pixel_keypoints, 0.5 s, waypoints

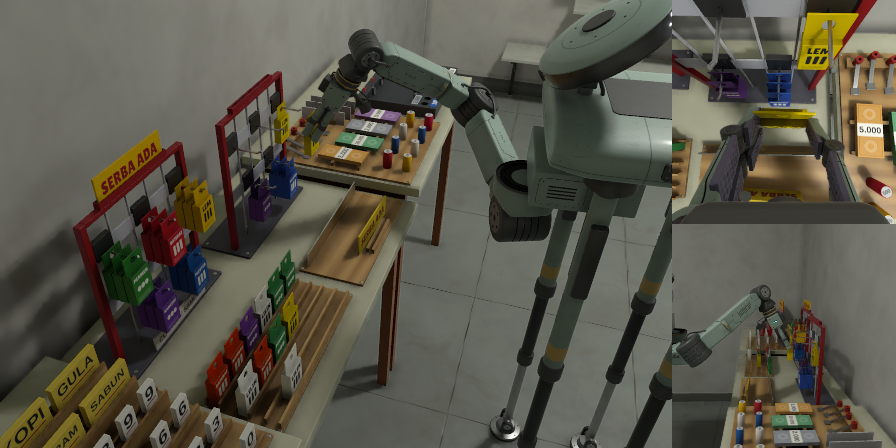R -48 -241 1523, -47 60 64, 33 -56 76, 50. Base. Camera 1729, 0 -81 -59

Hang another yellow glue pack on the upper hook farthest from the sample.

R496285529469345531478330526 B500500500
